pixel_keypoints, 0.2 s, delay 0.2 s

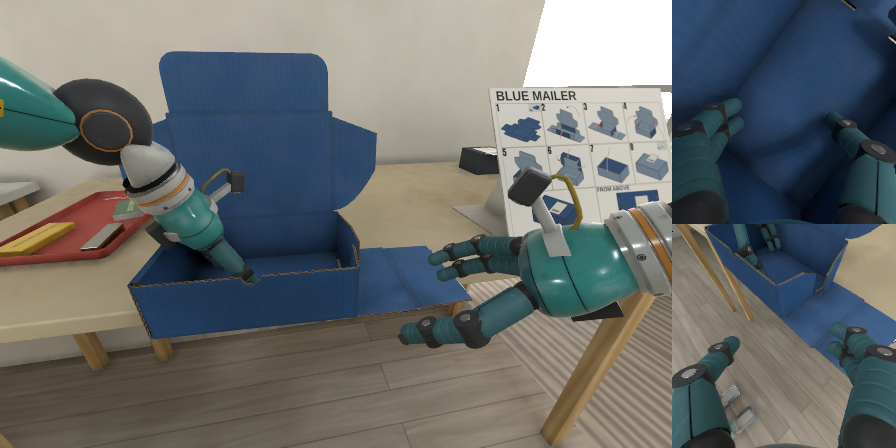R 101 73 288, -69 35 64, 51 -39 77, 100, tips 0 -59 146, 12 58 146, -12 58 147. L -142 71 404, 27 68 68, 69 35 -63, 92, tips 0 55 146, 12 -54 147, -12 -54 147. Base. Head -11 26. Camera 1061, 0 -90 -44

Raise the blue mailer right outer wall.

R695751515536795541585663523t500500500i500500500m500500500 L352504531420613525387562517t500497501i500500500m500494500 B500500500
